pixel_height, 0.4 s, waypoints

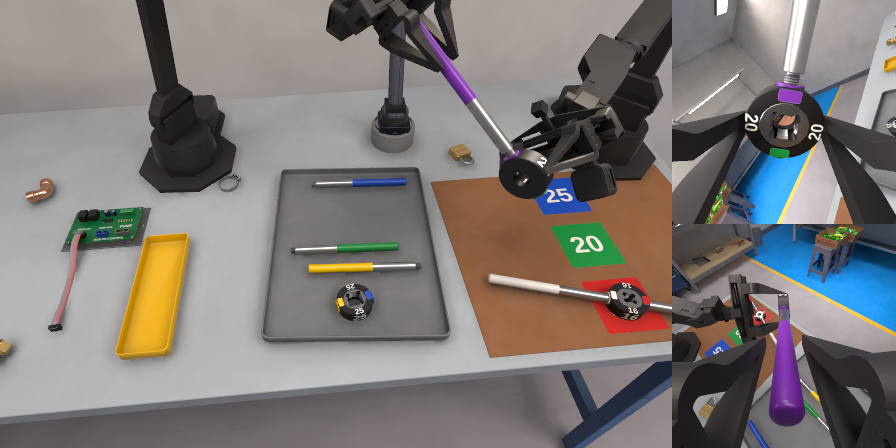R 120 261 498, 59 64 -49, -65 3 -76, 33. L 233 373 409, -65 -1 -76, -53 73 44, 59. Camera 647, -2 75 67, 100 2 0

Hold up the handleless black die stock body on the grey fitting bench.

R440057386489488509501 L527175274501500502490
